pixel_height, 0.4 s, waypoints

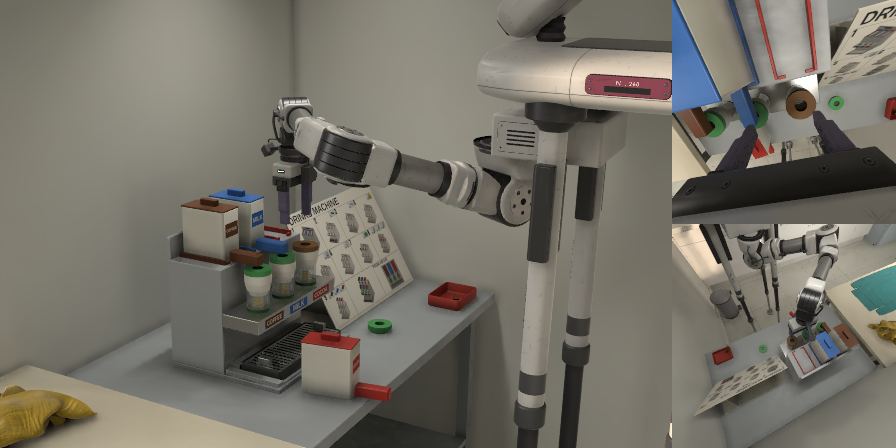R -87 558 1992, 0 100 0, 49 0 87, 78. Base. Camera 878, 0 28 96, 100 0 0

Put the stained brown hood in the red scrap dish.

R304231270500500500500
